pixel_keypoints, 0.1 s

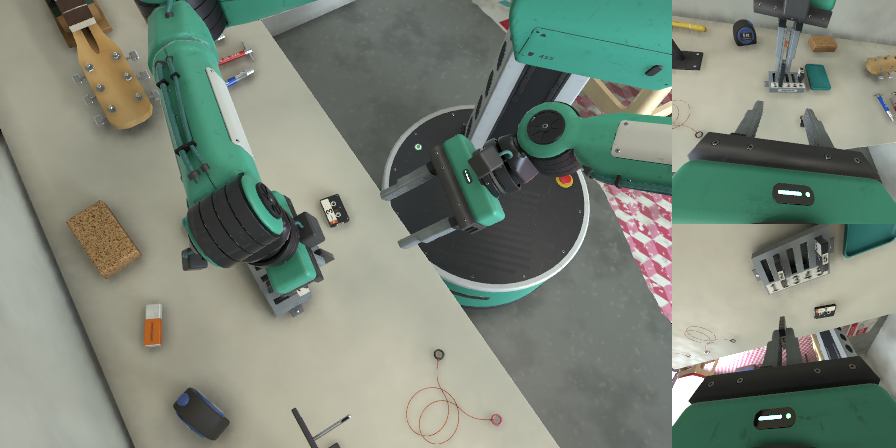R -31 43 712, 32 22 92, -38 -86 34, 7. L 84 -9 707, -80 42 43, -30 -90 32, 60. Camera 796, 2 -39 -92

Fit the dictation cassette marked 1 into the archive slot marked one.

R434527487465572494458552491 L649424498
